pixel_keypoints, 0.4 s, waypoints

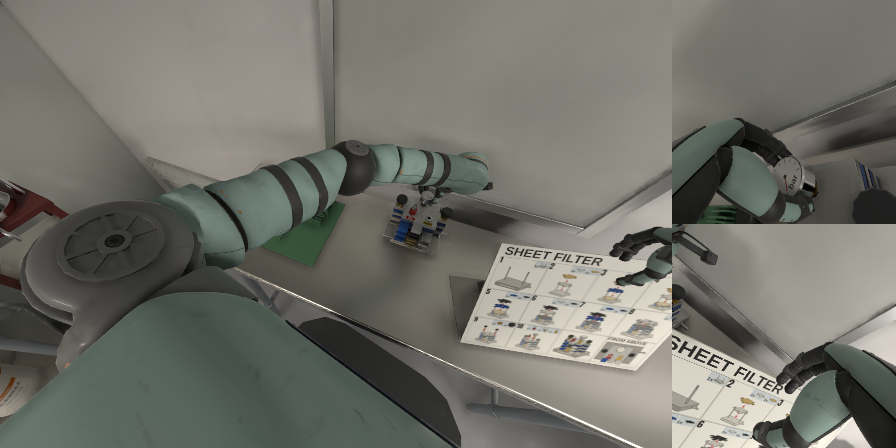R 468 69 365, 1 60 80, 53 -68 50, 43, tips 12 12 104, 18 67 105, 3 67 106. L 284 -85 691, 0 59 81, 18 79 -58, 39, tips 13 -13 105, 18 -66 105, 4 -65 105. Base. Head 33 54. Camera 673, 0 -59 -81

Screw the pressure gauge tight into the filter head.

R872495501785586497781538504t500500500m500501500 L604412502592465509587450495t501491499i500507499m500504499 B500500500 E500500
